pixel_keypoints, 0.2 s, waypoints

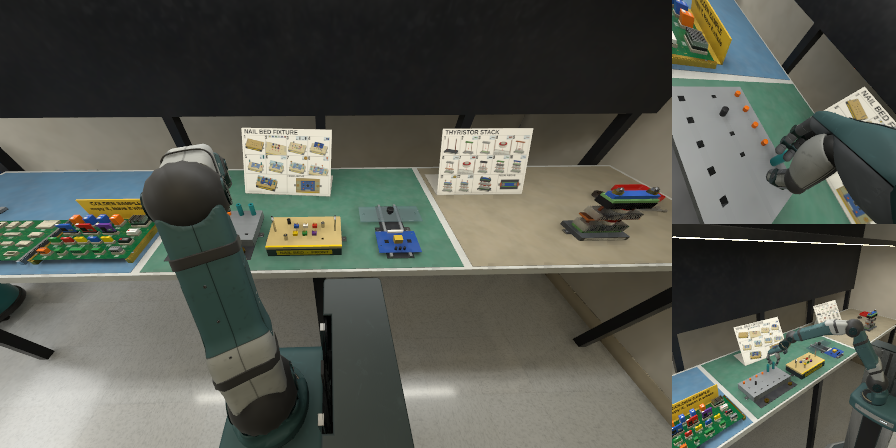R -398 -69 822, 1 73 68, -42 -62 67, 24, tips 15 27 124, 21 66 125, 4 66 125. Base. Head -92 43. Camera 648, 0 -73 -68

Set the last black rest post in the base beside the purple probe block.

R362430504377479501375467508t500499500i500500500m500500500
